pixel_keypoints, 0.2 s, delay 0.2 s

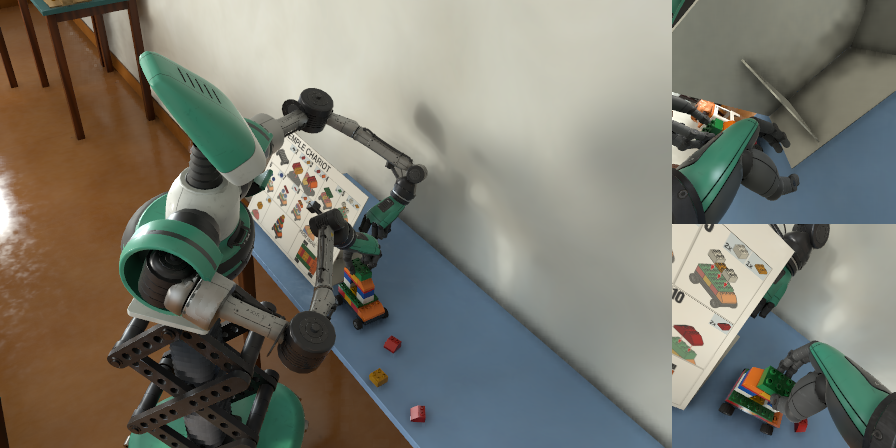R 62 110 1689, 0 79 62, 87 -31 39, 26, tips 16 25 124, 25 65 126, 7 66 125, -10 43 56, -22 42 51. L 112 36 1874, -3 77 63, 88 -28 39, 41, tips 15 -19 124, 24 -75 125, 6 -75 125, -10 -40 66, -21 -39 60. Base. Camera 1285, 3 -78 -63

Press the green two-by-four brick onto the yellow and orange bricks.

R524515506518573507528567504t502529490i497484495m499487495r500500500l500500500 L542467500547514499530521501t500500500i500500500m500500500r500500499l500500500 B500500500
